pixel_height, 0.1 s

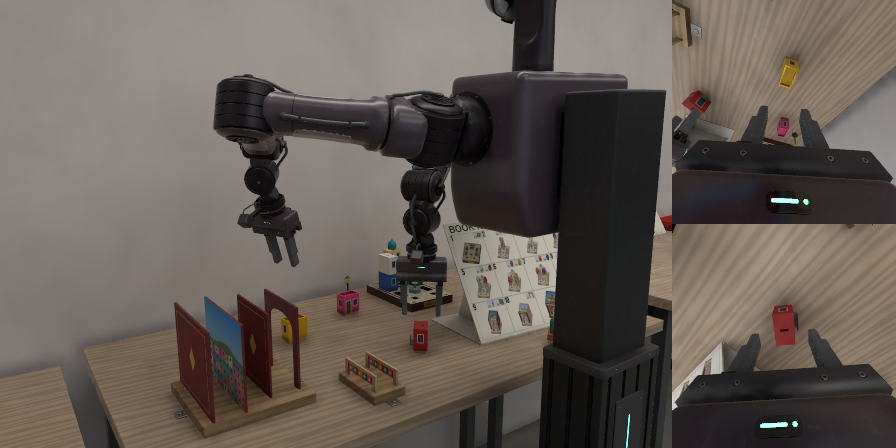R 186 434 1202, 0 100 0, -98 0 18, 64. L -122 318 1238, 19 95 25, -79 0 61, 42. Base. Camera 532, 0 19 98, 100 2 0

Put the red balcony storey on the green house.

R420313088500500500500 L285258214 B500500500
